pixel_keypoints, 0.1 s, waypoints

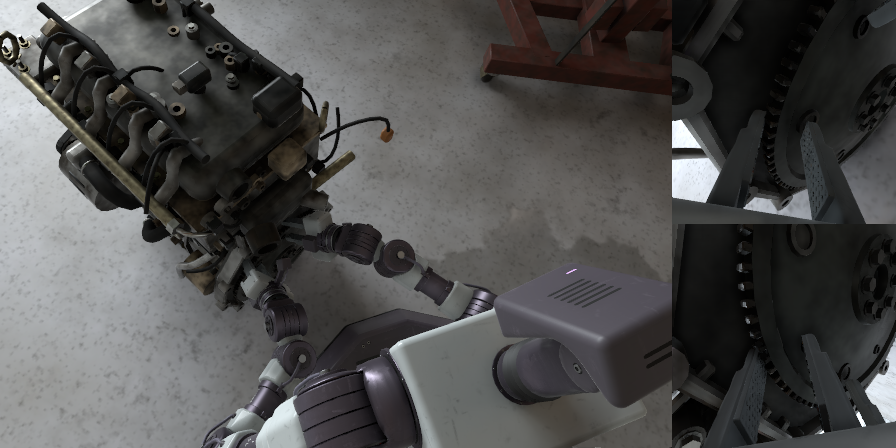R -121 12 1199, -78 -14 61, 21 86 47, 34. L -200 96 1183, -44 -46 77, 66 42 63, 34. Camera 1416, 8 -39 -92

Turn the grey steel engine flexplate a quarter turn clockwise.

R486525486449494491455521494 L430612497425568495407558495
